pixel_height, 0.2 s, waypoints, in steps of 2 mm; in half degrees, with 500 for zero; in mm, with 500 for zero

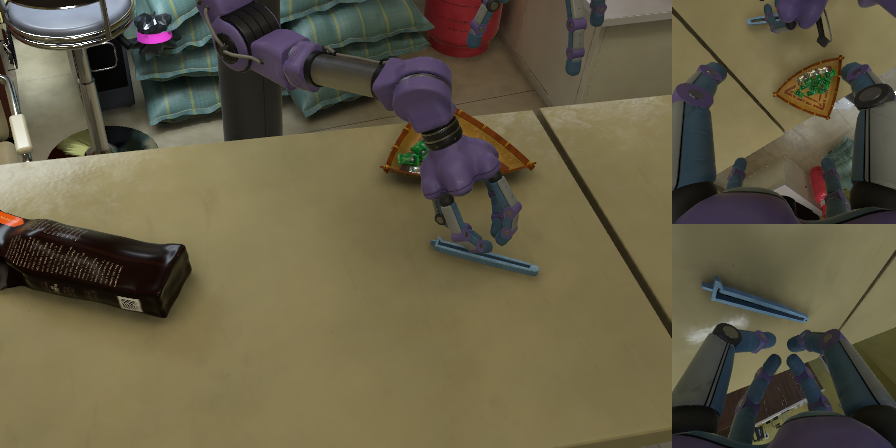R 275 949 951, 47 82 -34, 68 -58 -45, 29, tips 0 -29 176, 20 0 175, 0 19 175, -19 0 175. L 338 694 1169, 0 100 0, -94 0 -33, 195, tips 0 110 179, 110 0 179, 0 -110 179, -110 0 179. Camera 1848, 2 70 72, 100 -3 0

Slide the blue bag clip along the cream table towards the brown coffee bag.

R497238448500501496480t500515495i486500492m500486492r514500492 L536026577
